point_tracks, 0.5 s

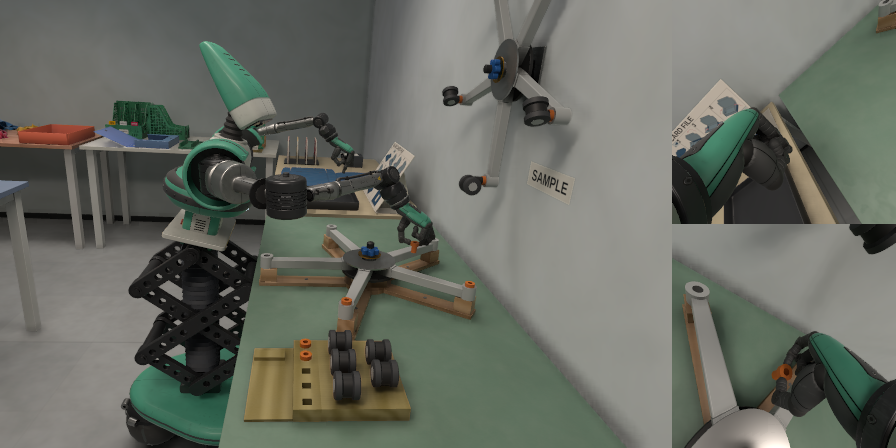R 227 66 1339, -7 95 31, 99 11 -10, 11, tips 17 29 107, 18 64 108, 6 45 63, -10 42 56, -22 42 51. L 31 -222 1920, -6 95 31, -100 -6 0, 0, tips 21 -44 80, 18 -48 125, 6 -44 74, -10 -40 66, -22 -39 60. Base. Camera 590, 6 -95 -31
0: (418.8, 205.8, 1.301)
1: (408.3, 245.2, 1.340)
2: (418.9, 246.4, 1.337)
3: (0.017, 0.029, 0.107)
4: (0.018, 0.064, 0.108)
5: (0.006, 0.045, 0.063)
6: (-0.010, 0.042, 0.056)
7: (-0.022, 0.042, 0.051)
10: (344.4, 140.3, 1.883)
11: (340.1, 169.3, 1.920)
12: (344.9, 169.6, 1.920)
13: (0.021, -0.044, 0.080)
14: (0.018, -0.048, 0.125)
15: (0.006, -0.044, 0.074)
16: (-0.010, -0.040, 0.066)
17: (-0.022, -0.039, 0.060)
base: (0.000, 0.000, 0.000)

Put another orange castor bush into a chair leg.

0: (432.2, 196.4, 1.414)
1: (424.2, 233.4, 1.450)
2: (430.5, 233.6, 1.452)
3: (0.018, 0.037, 0.103)
4: (0.020, 0.054, 0.103)
5: (0.006, 0.045, 0.062)
6: (-0.010, 0.042, 0.057)
7: (-0.022, 0.042, 0.050)
10: (344.4, 140.2, 1.883)
11: (340.1, 169.2, 1.920)
12: (344.9, 169.5, 1.920)
13: (0.021, -0.045, 0.080)
15: (0.007, -0.044, 0.074)
16: (-0.010, -0.040, 0.067)
17: (-0.022, -0.038, 0.060)
